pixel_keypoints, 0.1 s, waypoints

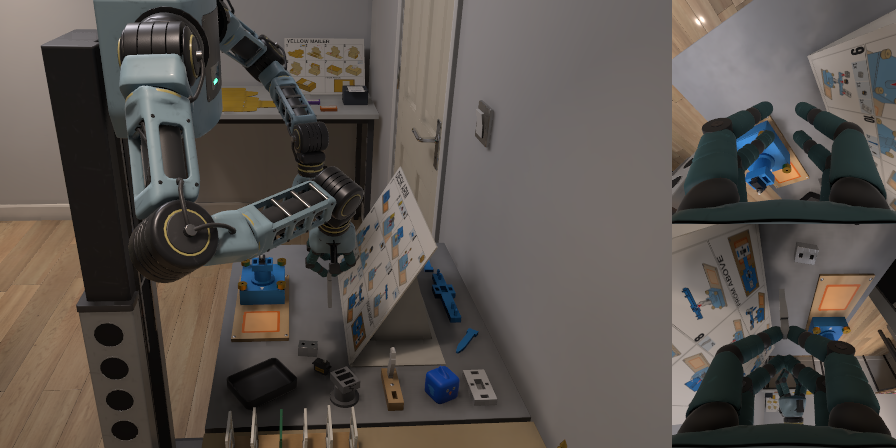R -13 76 1183, -6 58 82, -100 1 -8, 1, tips 19 -8 129, 19 10 130, -19 5 130, -19 -5 130. L -62 2 1485, -2 90 43, 92 19 -35, 22, tips 18 19 131, 19 -19 131, -19 -19 131, -19 19 131. Base. Camera 1572, 2 -90 -43

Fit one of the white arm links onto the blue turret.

R470471554474523550466522551t500522487i500465475m500468476r500532476 L474431500483502499465497501t500501500i500499500m500501499r500500500 B500500500
